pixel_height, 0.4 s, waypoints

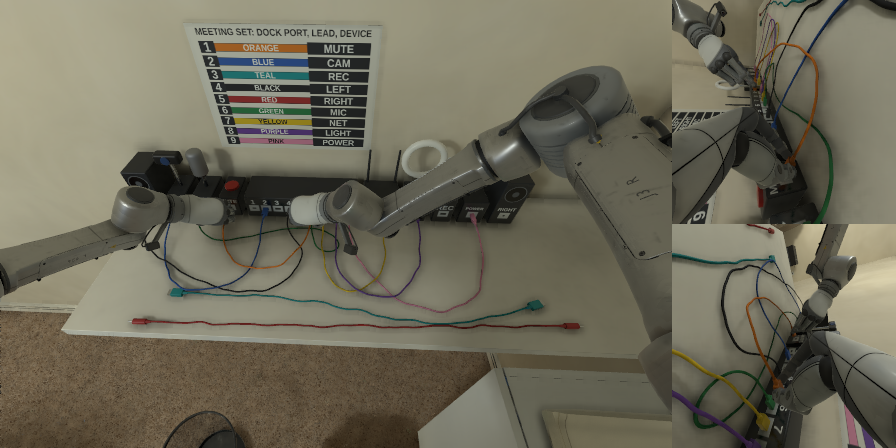R -65 554 532, 3 76 65, -100 0 5, 2, tips 16 38 134, 18 64 136, 7 49 67, -11 47 59. L -304 592 579, 3 70 71, -100 0 4, 3, tips 16 -37 135, 19 -63 136, 7 -49 67, -11 -47 60. Base. Head 0 47. Camera 634, 0 73 68, 100 0 0

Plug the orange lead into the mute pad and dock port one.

R309218080500501500498t505515495i502484494m500500501r500500501 L225215041500500500497t503482495i501518494m500500500r500500500 B500500500 E500500
